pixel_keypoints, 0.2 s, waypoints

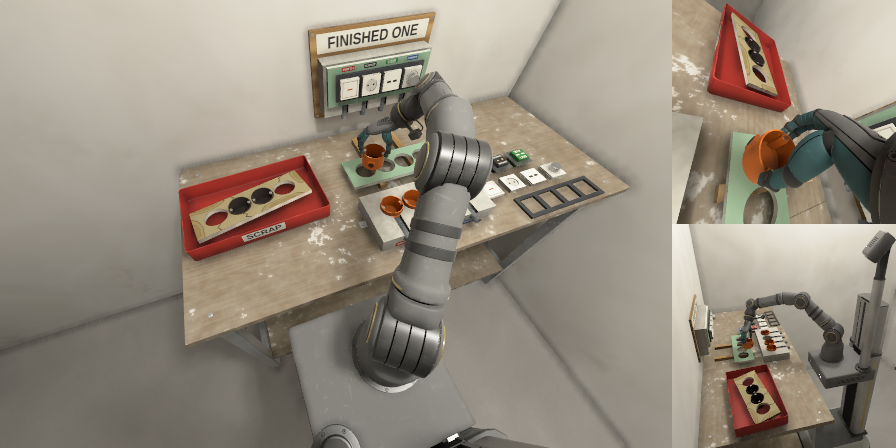R 112 -211 761, 0 57 82, -95 -26 18, 58, tips 13 6 105, 20 76 105, 5 77 105. Base. Camera 642, 0 -57 -82

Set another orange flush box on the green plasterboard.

R552344541555399541534395531t501517499i499492500m500491499 B500500500
